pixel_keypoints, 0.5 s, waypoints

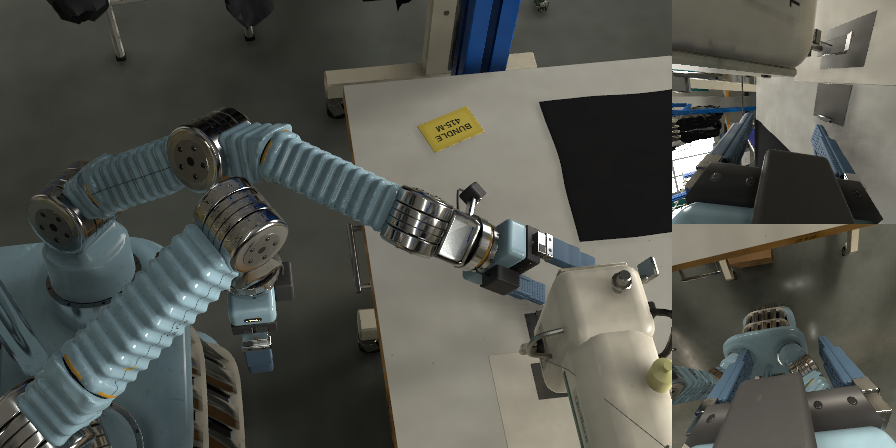R -93 116 1152, 0 52 85, 11 85 -52, 94. L 290 71 1266, 86 33 38, -50 40 77, 85. Camera 1964, -1 -52 -85

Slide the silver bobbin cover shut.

R413573500418581500424712500 L608463473643541484705500490
